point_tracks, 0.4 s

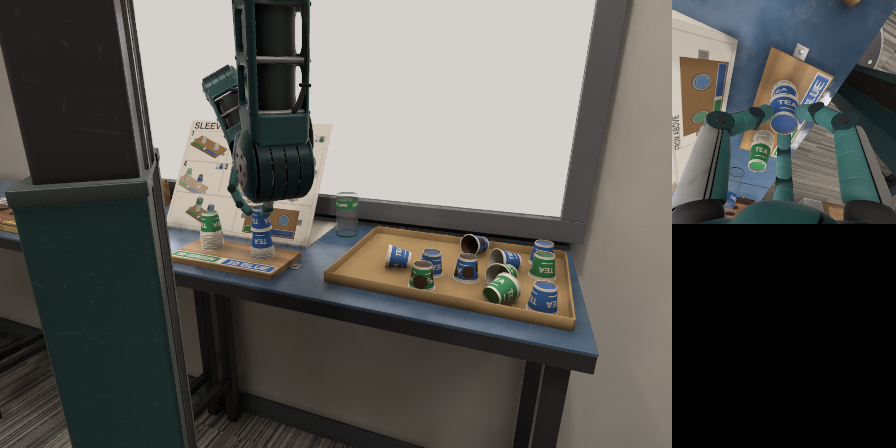R -154 -33 867, 0 95 31, -50 27 -82, 30, tips 0 -23 152, 21 12 152, -20 11 153. Base. Camera 356, -1 -95 -31
0: (255.7, 147.6, 0.830)
1: (267.2, 204.0, 0.888)
2: (251.3, 210.0, 0.847)
3: (0.000, -0.023, 0.152)
4: (0.021, 0.012, 0.152)
5: (-0.020, 0.011, 0.153)
base: (0.000, 0.000, 0.000)

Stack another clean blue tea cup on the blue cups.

0: (256.9, 164.4, 0.840)
1: (265.9, 220.0, 0.892)
2: (254.8, 224.8, 0.863)
3: (0.000, -0.019, 0.151)
4: (0.017, 0.008, 0.150)
5: (-0.016, 0.009, 0.151)
